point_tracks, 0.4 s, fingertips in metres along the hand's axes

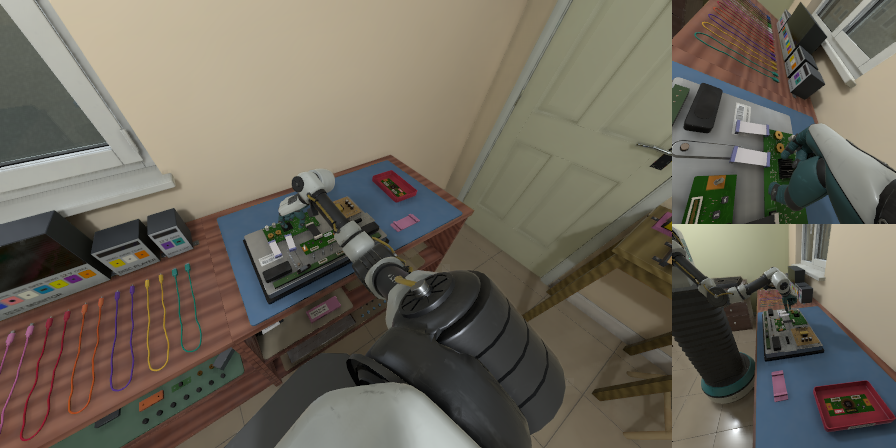R -157 5 817, -3 63 78, -100 -1 -3, 23, tips 15 20 125, 15 73 126, 6 43 74, -10 40 66, -21 39 60. Base. Head -46 46. Camera 713, 0 -69 -72
0: (287.4, 201.3, 0.724)
1: (297.8, 224.4, 0.818)
2: (286.0, 224.3, 0.816)
3 thumb: (0.015, 0.020, 0.125)
4 index: (0.015, 0.073, 0.126)
5 middle: (0.006, 0.043, 0.074)
6 ring: (-0.010, 0.040, 0.066)
7 little: (-0.021, 0.039, 0.060)
base: (0.000, 0.000, 0.000)
head: (-0.798, 0.799)

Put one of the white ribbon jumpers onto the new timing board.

0: (282.1, 203.2, 0.720)
1: (292.5, 224.6, 0.819)
2: (280.8, 227.2, 0.810)
3 thumb: (0.015, 0.021, 0.125)
4 index: (0.015, 0.074, 0.126)
5 middle: (0.006, 0.043, 0.075)
